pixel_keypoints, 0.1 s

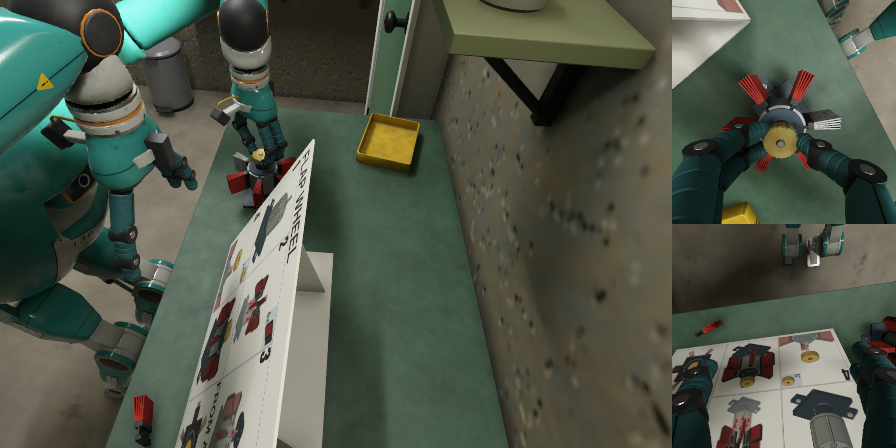R -218 -5 472, -6 64 77, 13 -76 64, 126, tips 0 -75 146, 12 74 147, -12 74 147. L -144 -134 722, -6 64 77, -76 -53 39, 24, tips 0 19 144, 12 -21 146, -12 -22 146. Base. Camera 591, 6 -64 -77

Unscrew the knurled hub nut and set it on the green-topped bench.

R289376499 L416306497416389488430394507t500472486i500523491m500525490
